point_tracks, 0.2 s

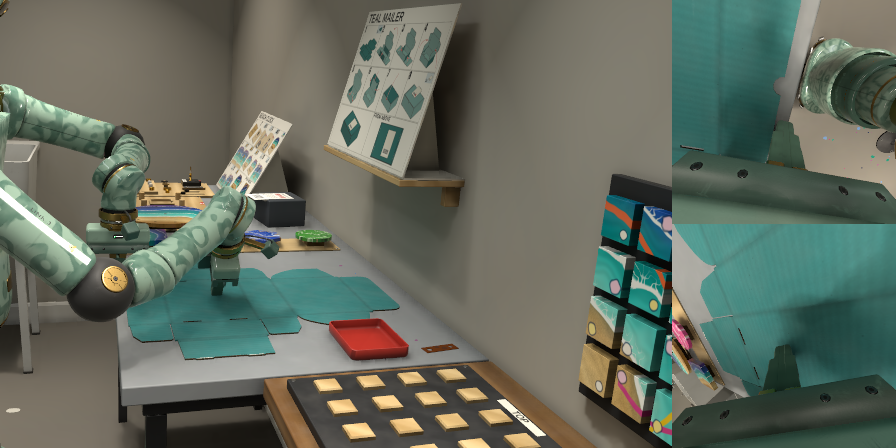R -229 124 1388, -22 69 69, 22 72 -65, 0. L -413 120 1362, -8 97 23, -95 -1 -31, 0. Base. Camera 468, 7 -97 -23
0: (223.1, 245.7, 1.305)
1: (215.4, 283.2, 1.395)
2: (216.6, 291.3, 1.382)
10: (117.2, 225.1, 1.335)
11: (110.8, 286.8, 1.359)
12: (121.9, 286.6, 1.365)
base: (0.000, 0.000, 0.000)

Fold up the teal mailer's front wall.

0: (226.3, 248.5, 1.308)
1: (218.8, 286.2, 1.397)
2: (220.0, 294.3, 1.384)
10: (118.2, 227.4, 1.337)
11: (111.8, 289.0, 1.361)
12: (122.9, 288.8, 1.367)
